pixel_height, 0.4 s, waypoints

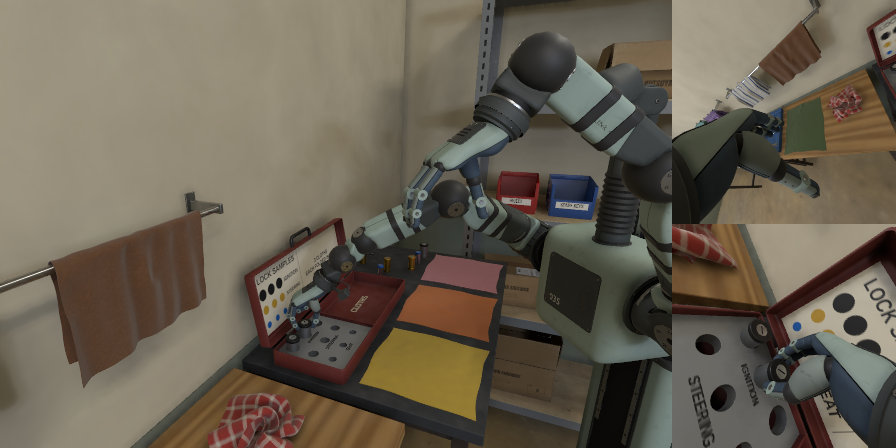R -90 555 891, -2 100 2, -100 -2 -6, 26, tips 13 19 104, 20 57 105, 6 58 105, -8 37 47. L 139 145 487, 0 100 0, 99 0 16, 81, tips 13 10 103, 18 -89 104, 3 -89 105, -11 -90 102. Base. Camera 616, -1 30 95, 100 2 0

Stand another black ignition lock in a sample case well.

R304326055500500500485t501514497i499492498m500493497r500500500 L446213472500500500500 B500500500
